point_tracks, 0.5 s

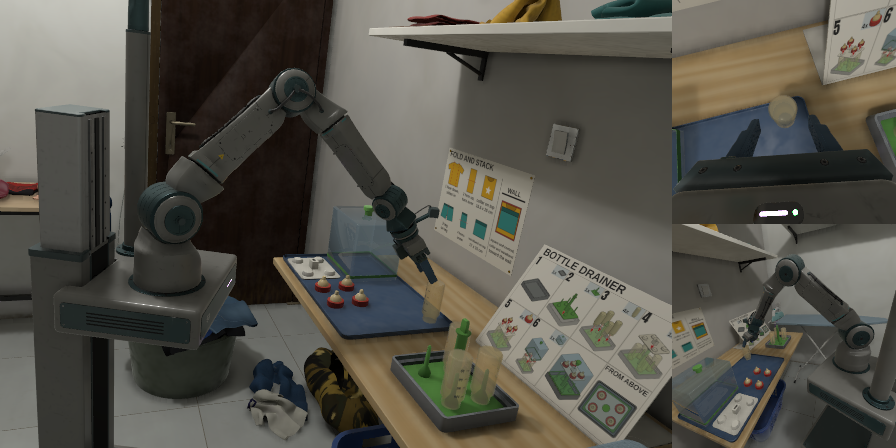R 237 127 1366, 47 80 37, 20 30 -93, 66. Base. Camera 625, 12 -95 -29
0: (406.5, 235.1, 1.322)
1: (419.8, 265.3, 1.406)
2: (431.9, 278.2, 1.326)
base: (0.000, 0.000, 0.000)

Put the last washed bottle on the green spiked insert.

0: (416.4, 249.2, 1.341)
1: (428.4, 278.1, 1.425)
2: (440.8, 291.9, 1.345)
